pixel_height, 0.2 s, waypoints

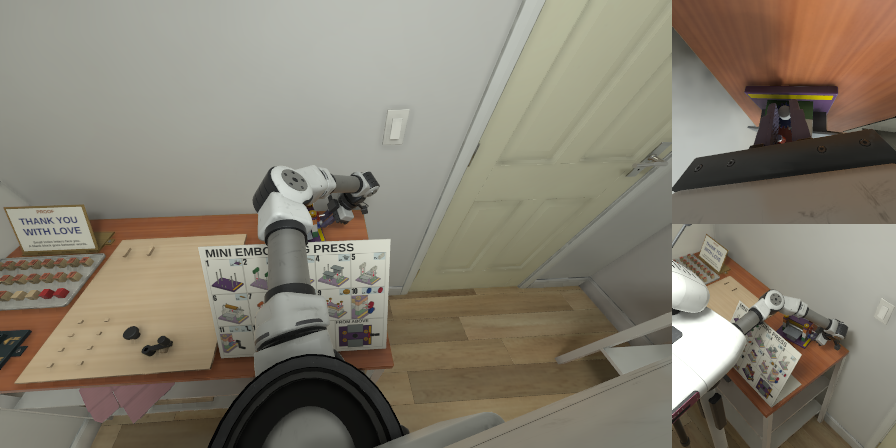R -46 606 597, -64 77 1, 29 26 -92, 17. Base. Head -15 46. Camera 654, 0 72 69, 100 0 0

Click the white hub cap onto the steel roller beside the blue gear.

R322221048500500500490 B500500500 E501500
